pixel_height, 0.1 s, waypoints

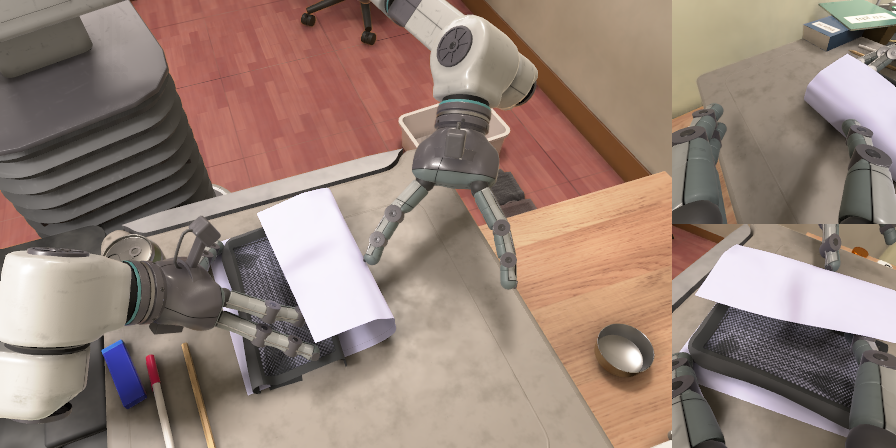R -113 523 313, 62 68 39, 65 -17 -74, 126, tips 0 -102 128, 12 74 147, -12 102 130. L 82 486 318, -21 53 -82, -95 8 30, 126, tips 0 75 145, 12 -74 147, -12 -74 147. Camera 571, -5 79 61, 100 7 0

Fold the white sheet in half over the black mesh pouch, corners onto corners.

R268290046498499498500t500502501i500501500m500500500 L438261086500499500500t500501500m500501501
